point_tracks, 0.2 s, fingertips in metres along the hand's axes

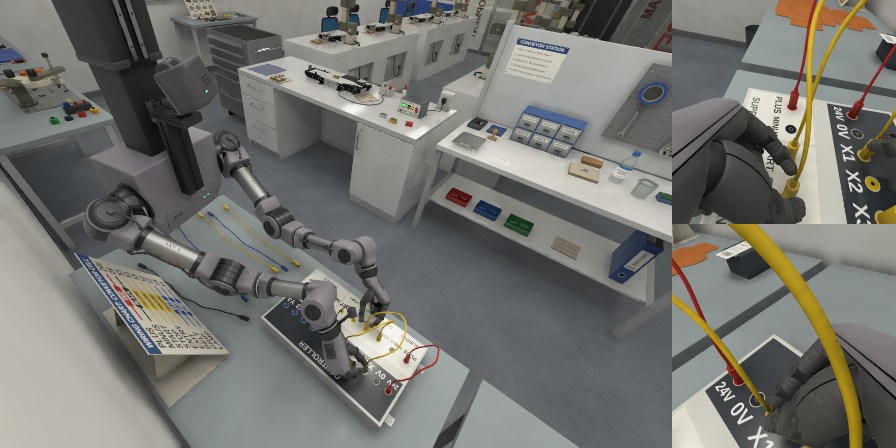R 74 395 830, 64 51 57, -13 81 -58, 0, tips 16 37 125, 21 52 126, 5 44 67, -12 42 60, -27 39 54. L 98 299 928, -39 92 7, -91 -40 9, 10, tips 15 -29 125, 22 -64 126, 5 -44 75, -11 -40 66, -27 -38 59. Base. Camera 936, 6 -73 -68
0: (333.8, 354.4, 0.761)
1: (362.0, 362.0, 0.835)
2: (361.4, 369.8, 0.824)
3 thumb: (0.016, 0.037, 0.125)
4 index: (0.021, 0.052, 0.126)
5 middle: (0.005, 0.044, 0.067)
6 ring: (-0.012, 0.042, 0.060)
7 little: (-0.027, 0.039, 0.054)
10: (382.6, 284.8, 0.920)
11: (362.4, 317.8, 0.929)
12: (371.3, 321.9, 0.927)
13 thumb: (0.015, -0.029, 0.125)
14 index: (0.022, -0.064, 0.126)
15 middle: (0.005, -0.044, 0.075)
16 ring: (-0.011, -0.040, 0.066)
17 little: (-0.027, -0.038, 0.059)
base: (0.000, 0.000, 0.000)

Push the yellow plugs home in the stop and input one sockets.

0: (333.3, 355.0, 0.768)
1: (360.9, 362.3, 0.844)
2: (360.3, 370.2, 0.832)
3 thumb: (0.016, 0.047, 0.122)
4 index: (0.020, 0.044, 0.123)
6 ring: (-0.012, 0.041, 0.060)
10: (382.8, 286.8, 0.927)
11: (363.1, 319.7, 0.936)
12: (371.2, 323.5, 0.933)
13 thumb: (0.016, -0.032, 0.125)
14 index: (0.022, -0.062, 0.126)
17 little: (-0.027, -0.037, 0.059)
